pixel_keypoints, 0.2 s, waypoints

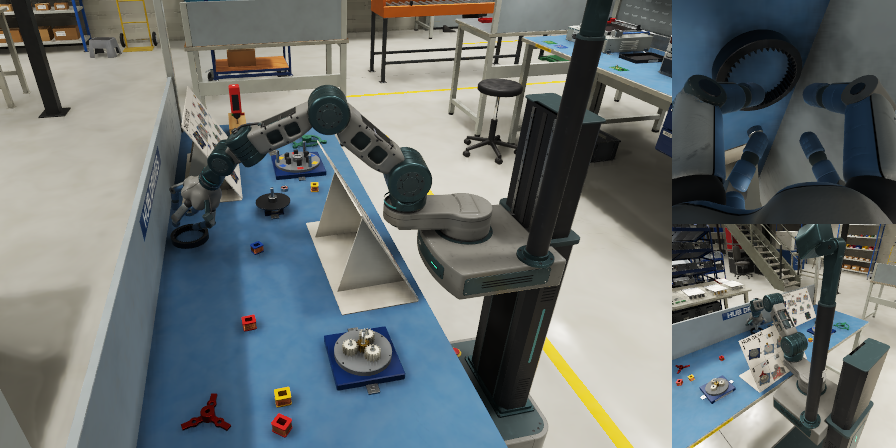R -420 -24 1409, -56 54 63, -72 -70 -4, 59, tips 0 -39 158, 39 0 158, 0 39 158, -39 0 158. Base. Camera 1656, 0 -85 -53

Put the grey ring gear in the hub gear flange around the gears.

R364456511359507510337476510t500500500i500500500m500500500r500500500 B500500500
